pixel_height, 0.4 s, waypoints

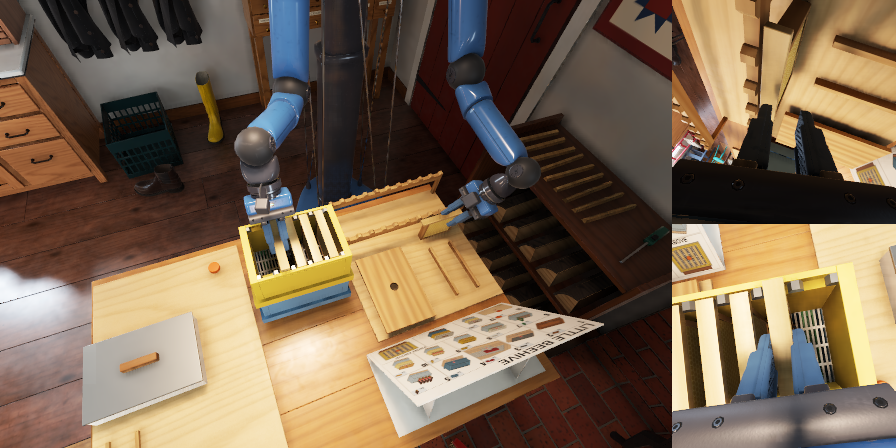R -105 666 383, 16 85 -50, -95 -1 -32, 19. L 352 787 554, -53 85 -1, 35 21 -92, 26. Base. Camera 921, 3 83 55, 100 -4 0

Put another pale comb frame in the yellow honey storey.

R278244251501500501481 L449216134 B500500500
